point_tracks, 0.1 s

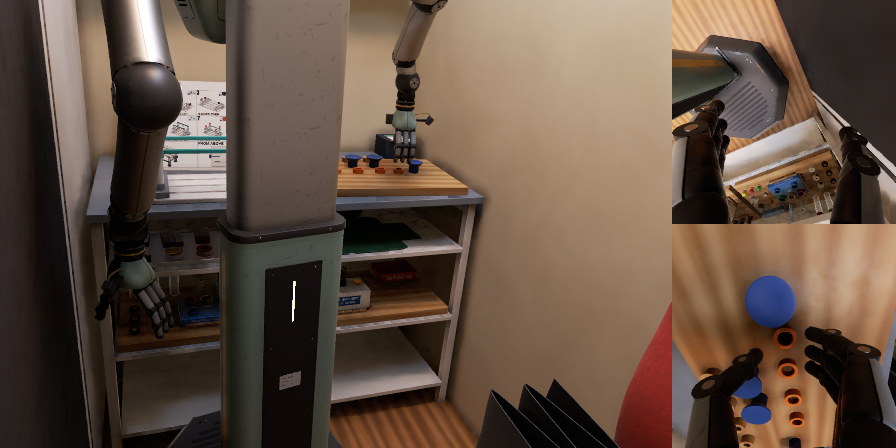R 209 -225 1813, -6 93 36, 16 36 -92, 48, tips 0 -34 145, 23 32 146, 0 32 146, -23 32 146. L -429 202 1175, -8 94 34, -97 -15 18, 126, tips 0 76 145, 23 -74 147, 0 -74 147, -23 -74 147. Base. Camera 1301, 6 -93 -35
0: (402.9, 117.0, 1.770)
1: (396.4, 151.3, 1.844)
2: (401.9, 156.5, 1.782)
3: (0.000, -0.034, 0.145)
4: (0.023, 0.032, 0.146)
5: (0.000, 0.032, 0.146)
6: (-0.023, 0.032, 0.146)
10: (129.2, 266.9, 1.135)
11: (100.5, 312.5, 1.188)
12: (163.3, 325.0, 1.162)
13: (0.000, 0.076, 0.145)
14: (0.023, -0.074, 0.147)
15: (0.000, -0.074, 0.147)
16: (-0.023, -0.074, 0.147)
base: (0.000, 0.000, 0.000)

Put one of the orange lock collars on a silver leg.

0: (402.4, 123.0, 1.778)
1: (395.9, 156.9, 1.852)
2: (401.4, 162.2, 1.790)
3: (0.000, -0.033, 0.145)
10: (129.1, 266.9, 1.135)
11: (100.5, 312.5, 1.188)
12: (163.3, 325.0, 1.162)
